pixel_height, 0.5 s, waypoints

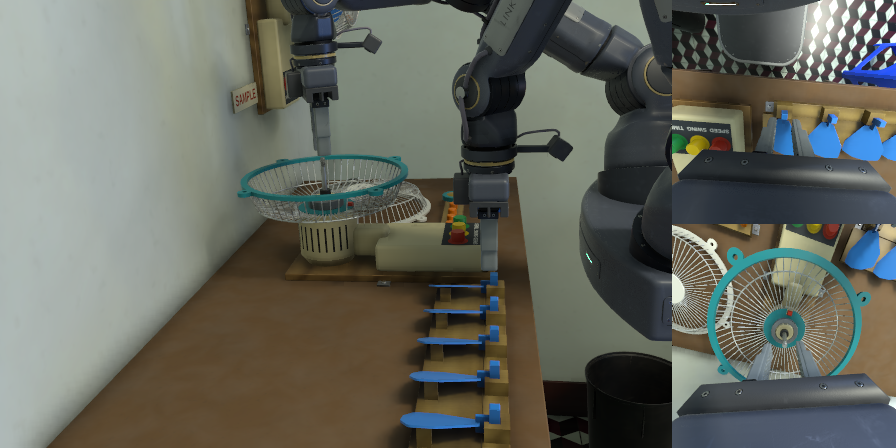R -37 210 1024, 0 100 0, 15 0 -99, 34. L 179 341 844, 0 100 0, -21 0 -98, 22. Base. Camera 407, -2 31 95, 100 8 0

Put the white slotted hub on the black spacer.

R356127207500499500539 L488256067500500500500 B500500500
